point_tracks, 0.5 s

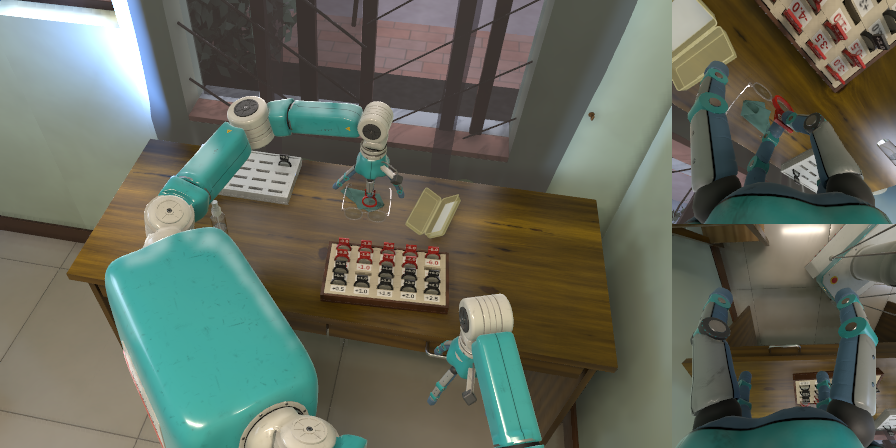R 236 290 1104, 0 67 75, -53 -63 56, 126, tips 0 -73 123, 72 0 123, 0 72 123, -72 0 123. L 84 -81 1463, -1 66 75, -15 74 -66, 0, tips 0 6 123, 76 0 122, 0 -7 123, -85 0 117. Base. Camera 1197, 0 -67 -75
0: (473.9, 346.2, 1.015)
1: (489.0, 411.5, 1.063)
2: (437.7, 349.6, 1.145)
3: (0.000, -0.073, 0.123)
4: (0.072, 0.000, 0.123)
5: (0.000, 0.072, 0.123)
6: (-0.072, 0.000, 0.123)
10: (372.2, 153.3, 1.373)
11: (368.9, 193.0, 1.456)
12: (369.8, 187.2, 1.469)
13: (0.000, 0.006, 0.123)
14: (0.076, 0.000, 0.122)
15: (0.000, -0.007, 0.123)
16: (-0.085, 0.000, 0.117)
base: (0.000, 0.000, 0.000)

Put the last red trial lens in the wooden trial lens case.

0: (473.9, 346.1, 1.015)
1: (488.9, 411.4, 1.063)
2: (437.7, 349.5, 1.145)
10: (415.5, 180.2, 1.324)
11: (409.8, 219.7, 1.407)
12: (410.2, 213.5, 1.420)
13: (0.000, -0.002, 0.119)
15: (0.000, 0.004, 0.118)
16: (-0.085, 0.000, 0.118)
